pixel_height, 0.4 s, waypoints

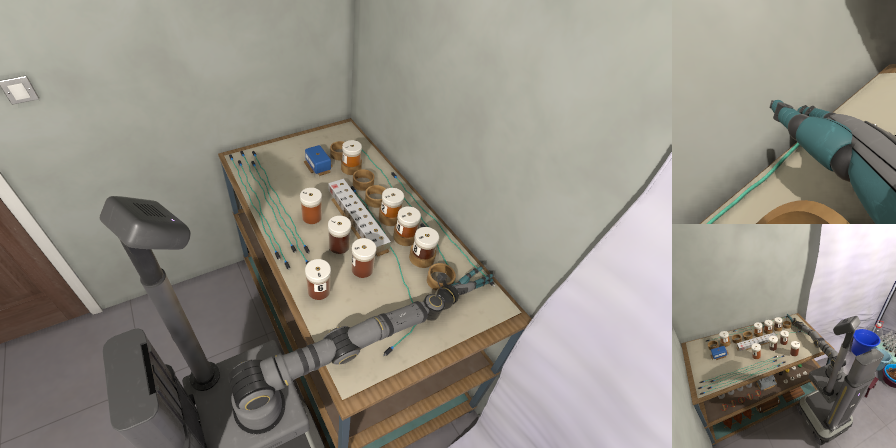R 443 1147 864, 20 14 97, 97 8 -22, 38, tips 58 74 73, 28 119 83, 5 128 87. Base. Camera 1187, 0 73 68, 100 0 0

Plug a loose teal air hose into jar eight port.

R463270037500500501501t501500500i500500500m499501500 B500500500
